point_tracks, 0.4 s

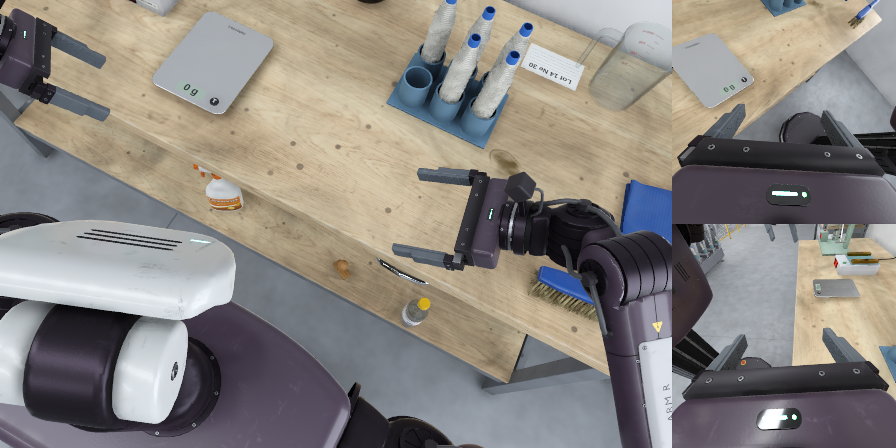R 110 -17 691, -87 -15 47, 34 -87 35, 110. L -351 -205 730, 65 25 72, 29 79 -54, 110. Camera 1508, 7 -37 -93
0: (502.6, 223.7, 0.635)
1: (400.1, 252.5, 0.668)
2: (426.6, 171.4, 0.713)
10: (4.0, 41.8, 0.643)
11: (97.8, 113.5, 0.695)
12: (94.5, 56.5, 0.765)

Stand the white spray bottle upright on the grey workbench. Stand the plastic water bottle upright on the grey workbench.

0: (491.9, 268.7, 0.697)
1: (399.1, 291.2, 0.738)
2: (428.0, 218.9, 0.789)
10: (13.1, 70.2, 0.723)
11: (95.6, 132.8, 0.768)
12: (98.5, 78.6, 0.839)
